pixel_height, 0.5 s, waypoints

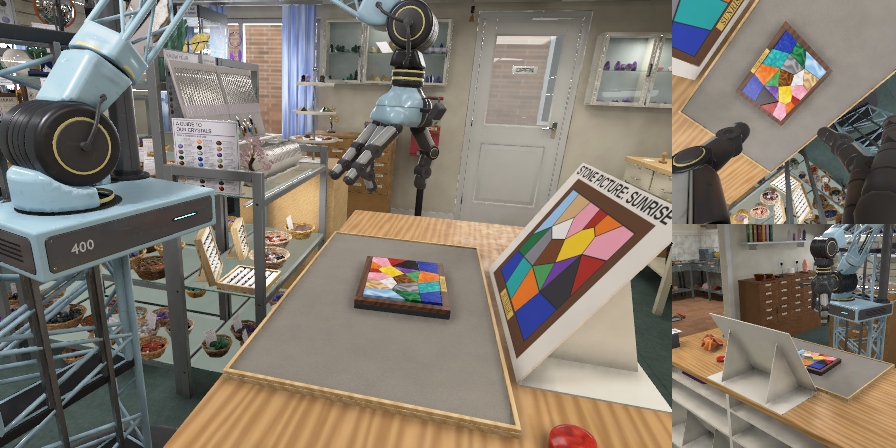R 127 159 813, -3 100 -1, -89 -3 -46, 92, tips 0 -59 176, 30 125 157, 0 57 178, -30 123 159. Camera 383, 1 30 95, 100 -4 0

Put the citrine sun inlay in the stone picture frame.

done
